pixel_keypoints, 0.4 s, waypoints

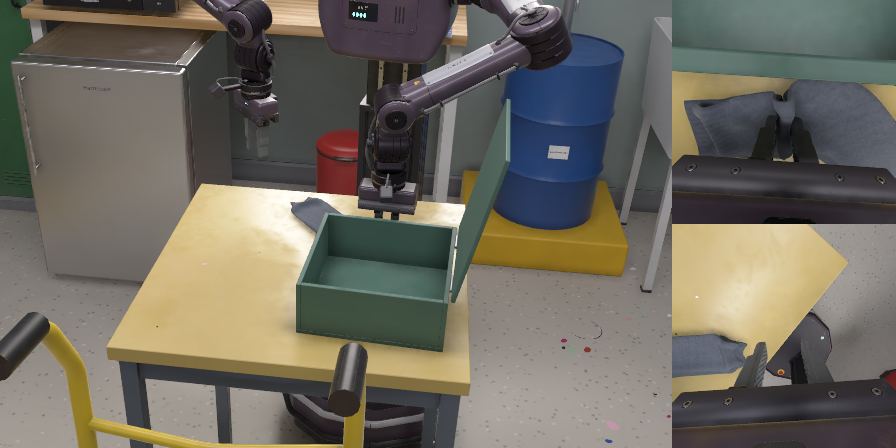R -171 -166 1786, -2 87 49, -56 -42 72, 39. L 99 29 1652, -2 87 50, -98 -12 17, 17. Base. Camera 862, 3 -87 -50

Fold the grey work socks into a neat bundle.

R419307500 L550443501541521501552523502
